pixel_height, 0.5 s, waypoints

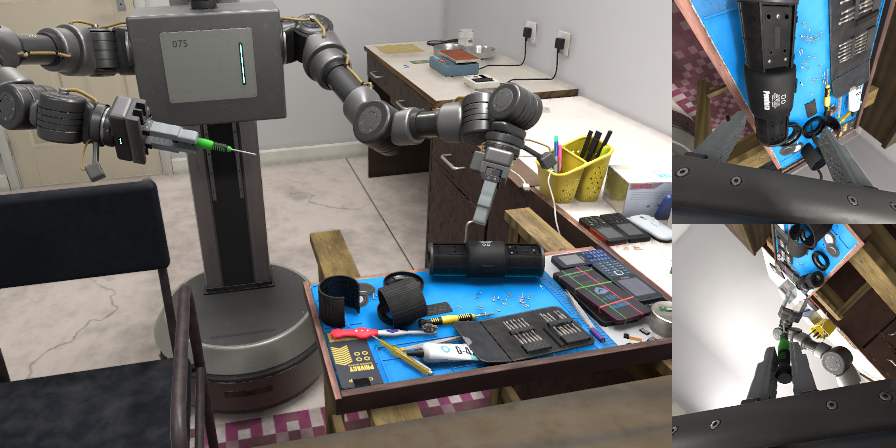R -250 322 938, 97 22 -1, -19 85 50, 16. L 250 492 972, -31 86 -40, -25 -48 -84, 86. Camera 611, -1 46 89, 100 3 0

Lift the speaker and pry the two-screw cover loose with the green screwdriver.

R189141289500500500484 L501228090501488519500
